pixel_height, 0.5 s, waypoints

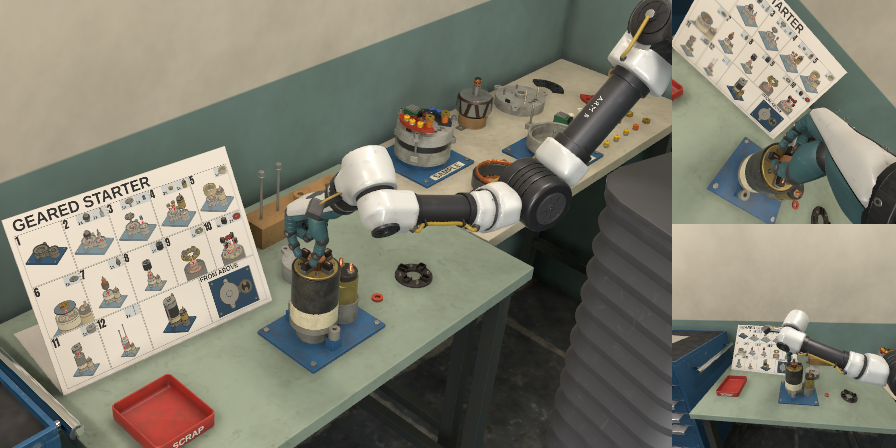R -5 915 1275, 0 100 0, -77 0 64, 9, tips 16 30 125, 15 64 125, 6 44 74, -10 40 66, -21 39 60. Base. Camera 1107, 3 56 83, 100 -5 0

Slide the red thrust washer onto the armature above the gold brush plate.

R305253192501500500555t499459499i499541499m500500500r500500500l500500500 B500500500
